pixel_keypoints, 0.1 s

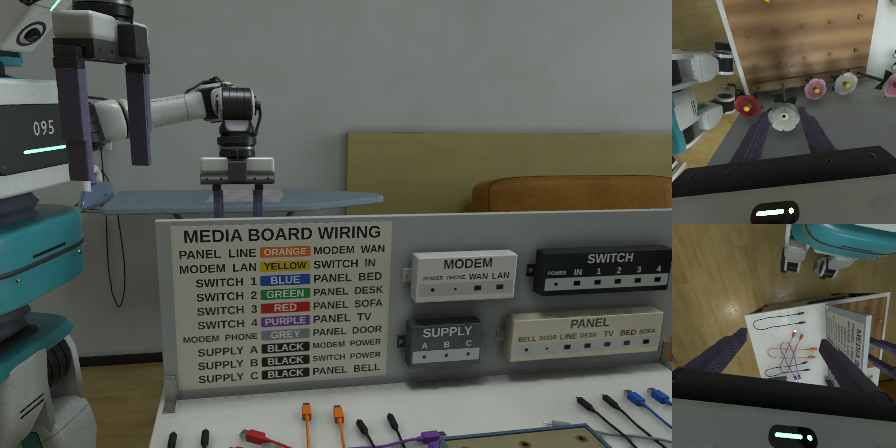R -270 -75 667, -2 97 23, 13 -23 97, 128. L -176 46 1000, 1 100 9, 98 -2 18, 53. Base. Camera 538, 2 -97 -23

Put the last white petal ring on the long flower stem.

R271254500 L402446503422543502385545503 B500500500
